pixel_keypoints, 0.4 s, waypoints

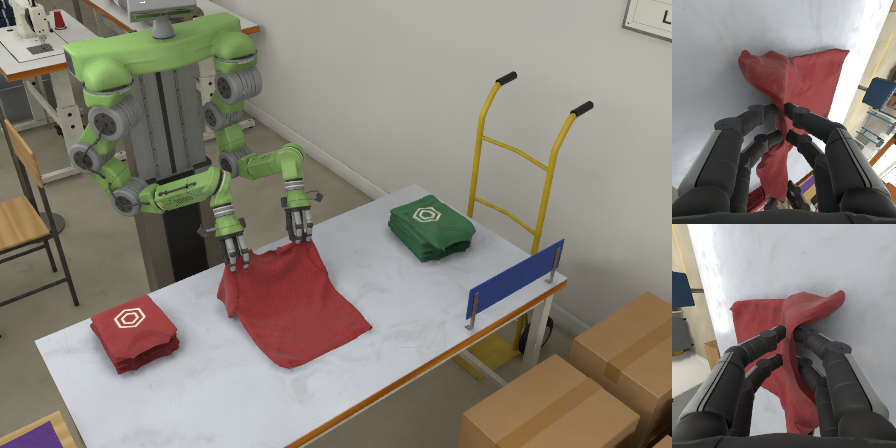R -284 123 1905, 24 97 4, -47 8 88, 0, tips 20 -4 148, 18 11 148, -18 7 148, -18 -7 148. L -106 47 2012, 13 99 -1, 44 -6 -89, 0, tips 19 5 147, 18 -10 146, -18 -8 147, -18 8 148. Base. Camera 1322, -1 -82 -57

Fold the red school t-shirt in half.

R391504505402562506400563506t498534476i500453464m500454464r500545464 L459466504464523506462524506t500467477i500543469m500544467r500453462 B500500500
